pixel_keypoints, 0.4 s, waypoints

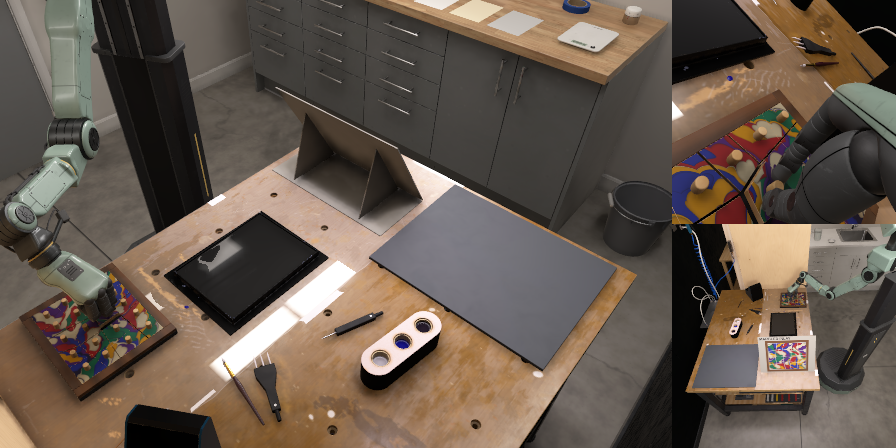R -517 188 1206, 0 72 69, 91 28 -30, 1, tips 20 40 149, 22 68 150, 8 53 86, -13 49 77. Base. Camera 1027, 0 -72 -69

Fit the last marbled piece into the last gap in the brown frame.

R252579507267629506271633508t500503500i500498500m500500500r500500500 B500500500
